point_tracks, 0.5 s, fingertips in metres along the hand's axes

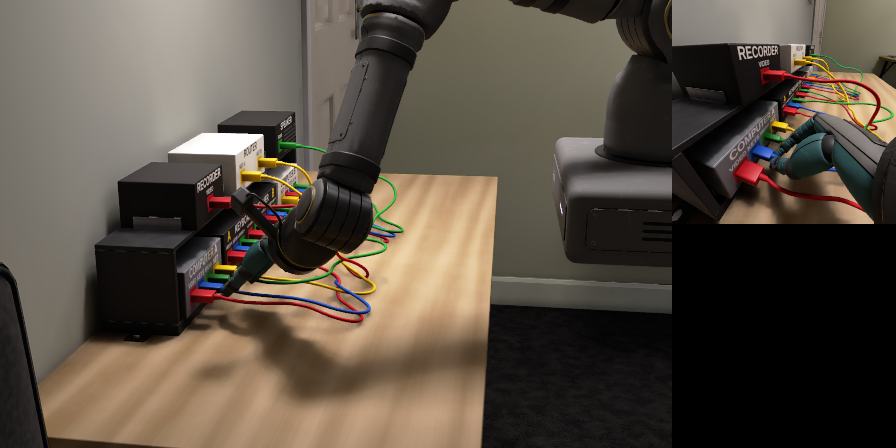R -124 74 1085, -70 64 31, 17 -27 95, 0, tips 12 32 104, 14 47 106, 5 37 57. Base. Camera 1165, -1 -96 -28
0: (300.2, 220.7, 1.047)
1: (227.2, 289.2, 1.075)
2: (232.0, 283.5, 1.094)
3 thumb: (0.012, 0.032, 0.104)
4 index: (0.014, 0.047, 0.106)
5 middle: (0.005, 0.037, 0.057)
base: (0.000, 0.000, 0.000)

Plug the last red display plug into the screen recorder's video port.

0: (299.0, 220.9, 1.047)
1: (225.1, 290.7, 1.072)
2: (232.0, 282.5, 1.099)
3 thumb: (0.013, 0.024, 0.104)
4 index: (0.013, 0.054, 0.105)
5 middle: (0.005, 0.037, 0.062)
